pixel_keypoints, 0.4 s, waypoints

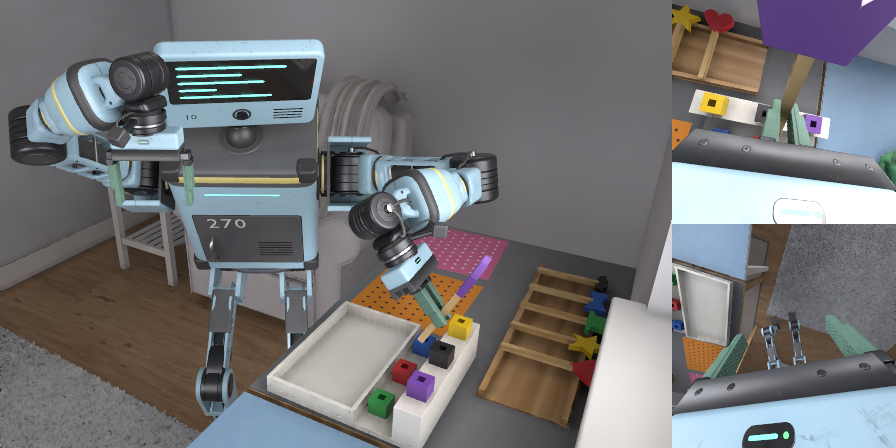R -316 -47 1037, -1 91 42, -100 -1 -2, 110. L 181 160 1027, 55 83 4, -49 36 -79, 11. Base. Camera 774, 1 -91 -42

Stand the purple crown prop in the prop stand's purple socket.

R311359500 L520590488576657456581648448 B500500500
